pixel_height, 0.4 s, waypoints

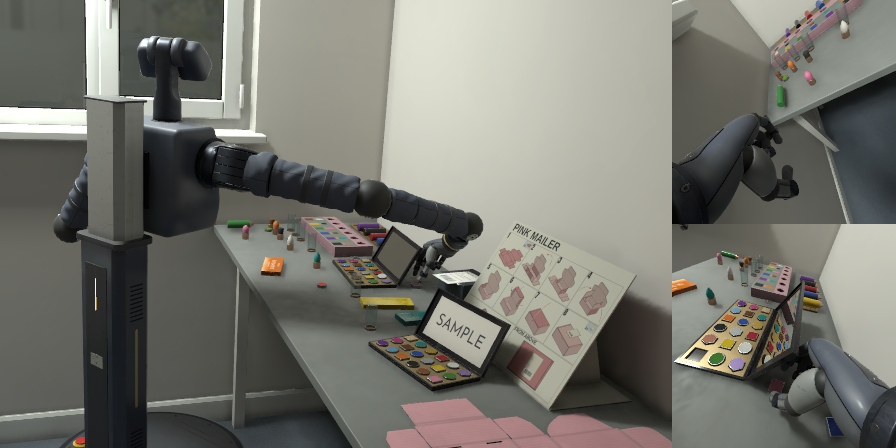R 269 622 1963, -41 91 -3, -13 -2 99, 22, tips 15 21 125, 15 72 125, 6 43 74, -10 40 66, -21 39 60. L -480 579 2341, 1 100 5, -82 3 -57, 22, tips 16 -21 106, 17 -72 108, 6 -43 74, -9 -40 66, -21 -39 59. Base. Camera 659, 2 24 97, 100 -6 0

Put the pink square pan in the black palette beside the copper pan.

R417275032500500500501t500500500i500500500m500500500r500500500l500500500 L175210080t500500500i500500500m500500500r500500500l499500499 B500500500
